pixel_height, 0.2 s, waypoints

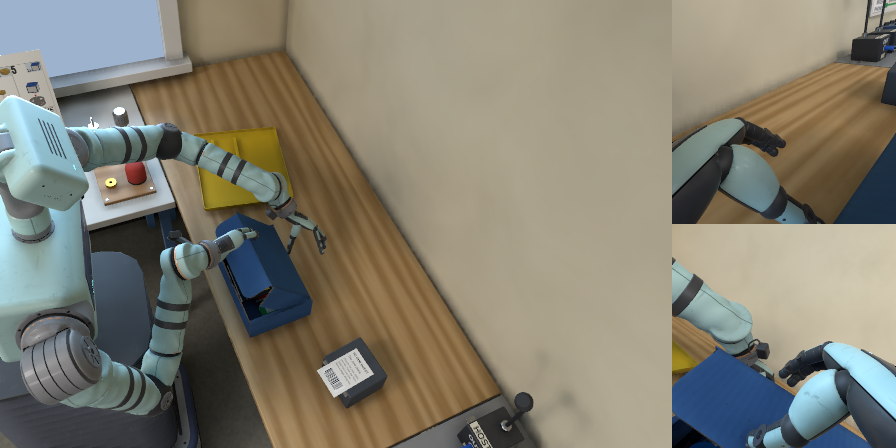R -93 1173 801, 22 84 49, 81 -44 40, 59, tips 14 3 105, 18 75 106, 3 75 105. L 75 1310 884, 6 82 -57, -99 0 -10, 79, tips 12 6 105, 18 -86 105, 3 -86 106. Base. Camera 1376, 10 80 60, 99 -12 0

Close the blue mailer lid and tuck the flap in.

R240245188498500504499t498500499i500499500m500501500 L304249066500500500501t501503499i500500500m500500500 B500500500
